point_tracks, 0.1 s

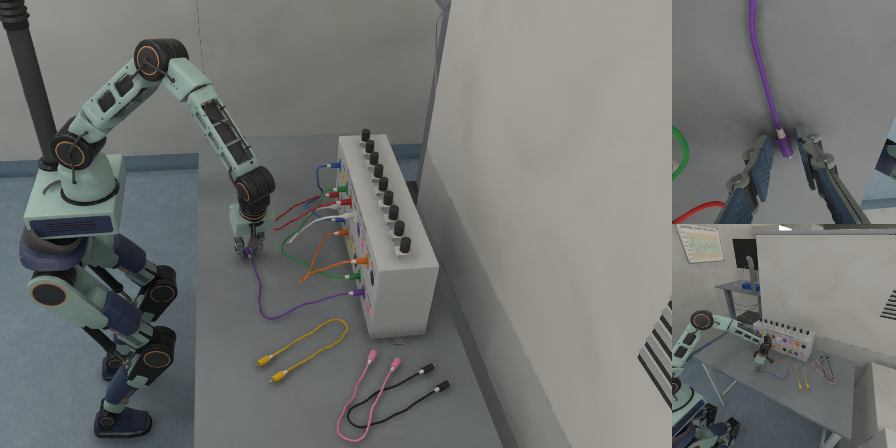R -223 66 1600, -17 54 82, -92 22 -33, 28. Base. Camera 1972, 5 -77 -64
0: (250.3, 223.5, 1.501)
1: (256.7, 246.6, 1.608)
2: (238.4, 251.0, 1.592)
base: (0.000, 0.000, 0.000)

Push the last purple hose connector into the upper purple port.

0: (250.3, 224.3, 1.504)
1: (256.9, 247.5, 1.611)
2: (238.6, 251.9, 1.595)
